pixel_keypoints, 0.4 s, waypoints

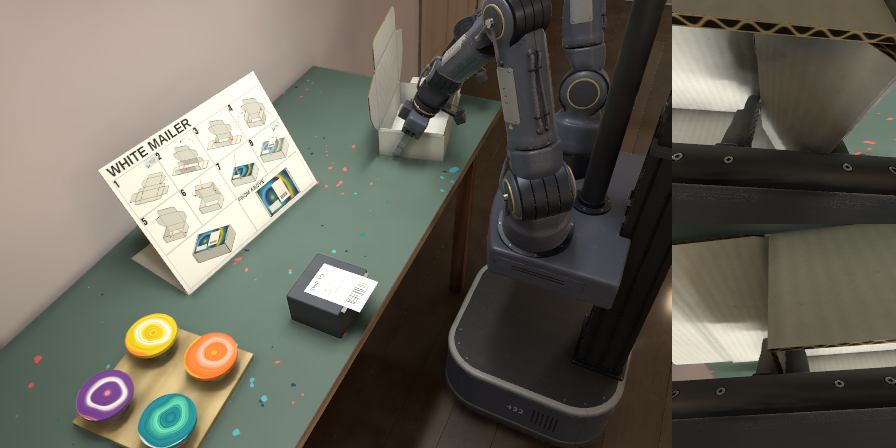R 255 -341 1581, -36 58 73, -29 67 -68, 3. L 162 -203 1432, -37 58 73, -29 67 -68, 47. Base. Camera 872, -9 -73 -68

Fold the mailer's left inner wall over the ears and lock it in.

R611271505591318503589323506 L585334496560394499565375494
